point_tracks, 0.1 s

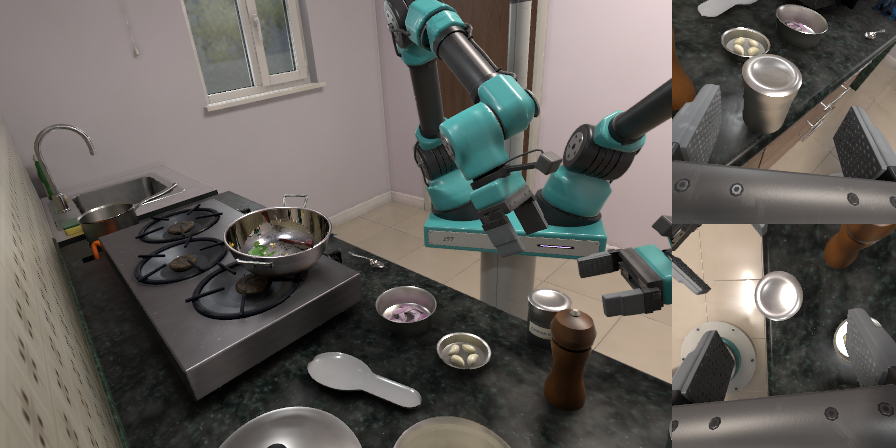R 310 19 660, 46 89 -3, -69 34 -64, 94. L 437 101 663, -92 25 30, 16 -46 87, 94. Camera 528, -13 -90 -41
0: (487.3, 171.0, 0.664)
1: (534.4, 223.2, 0.697)
2: (507.7, 247.6, 0.624)
10: (682.6, 267.8, 0.627)
11: (584.2, 264.8, 0.713)
12: (613.0, 305.7, 0.613)

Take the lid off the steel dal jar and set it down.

0: (499.3, 187.8, 0.665)
1: (550.4, 237.8, 0.691)
2: (519.8, 265.6, 0.625)
10: (674.0, 280.5, 0.645)
11: (578.0, 275.2, 0.720)
12: (611.5, 315.2, 0.618)
